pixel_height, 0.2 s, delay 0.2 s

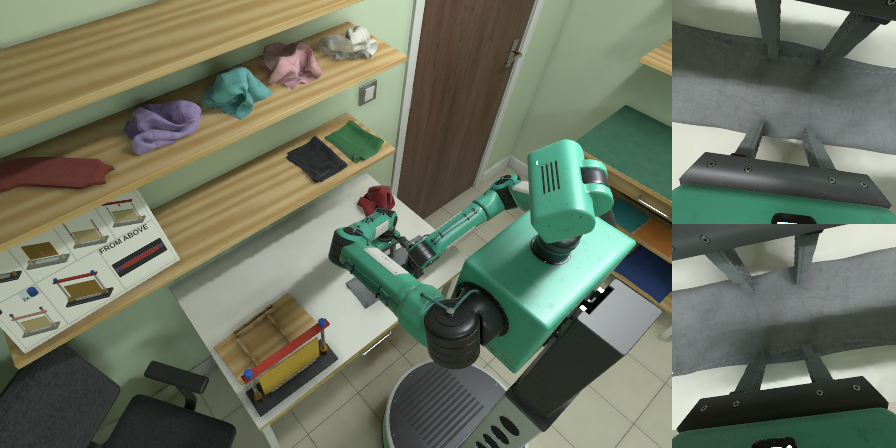R 241 1382 871, -16 97 19, 79 1 61, 54. L 179 1383 957, 9 99 -13, -80 0 -60, 56. Base. Camera 1405, -1 77 63, 100 1 0

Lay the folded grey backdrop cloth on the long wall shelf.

R403277017 L385258017 B500500500
